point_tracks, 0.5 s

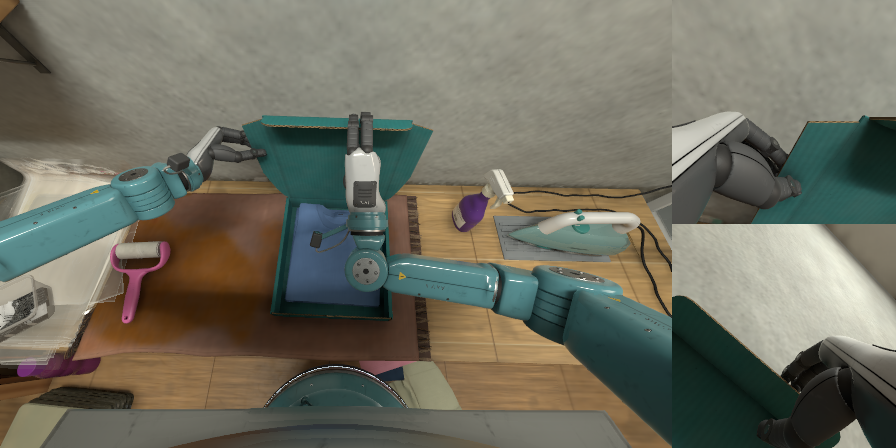R 35 -151 450, 0 -83 56, 0 -56 -83, 37, tips 15 22 124, 21 76 125, 4 72 124. L -160 -156 553, 88 -3 48, 25 88 -40, 0, tips 15 -41 124, 22 -52 124, 3 -54 126. Base. Head 0 65. Camera 725, 0 -42 -91
0: (358.6, 187.4, 0.383)
1: (354.3, 148.1, 0.474)
2: (356.4, 119.9, 0.427)
3: (0.015, 0.022, 0.124)
4: (0.021, 0.076, 0.125)
5: (0.004, 0.072, 0.124)
10: (193.5, 142.1, 0.495)
11: (259.2, 152.3, 0.549)
12: (257.8, 145.0, 0.557)
13: (0.015, -0.041, 0.124)
14: (0.022, -0.052, 0.124)
15: (0.003, -0.054, 0.126)
base: (0.000, 0.000, 0.000)
head: (0.002, 1.136)

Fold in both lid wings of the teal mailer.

0: (363.7, 172.9, 0.311)
1: (356.5, 150.7, 0.421)
2: (358.6, 111.8, 0.382)
3: (0.015, 0.020, 0.124)
4: (0.021, 0.074, 0.126)
5: (0.004, 0.075, 0.125)
10: (193.4, 142.1, 0.495)
11: (259.0, 152.3, 0.549)
12: (257.7, 145.0, 0.557)
13: (0.023, -0.075, 0.106)
14: (0.019, -0.033, 0.114)
15: (0.005, -0.038, 0.117)
head: (0.005, 1.136)
